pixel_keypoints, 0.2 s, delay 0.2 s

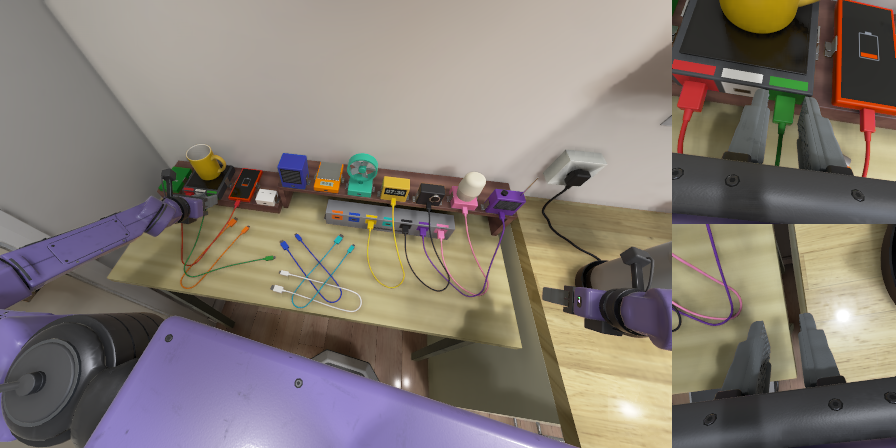R 469 152 534, 7 12 99, 99 13 -8, 28. L -395 -77 781, 13 -29 95, 99 14 -9, 28. Base. Head 16 57. Camera 679, 0 -54 -84

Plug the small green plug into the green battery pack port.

R778622501 L332481435371468444357465446 B500500501
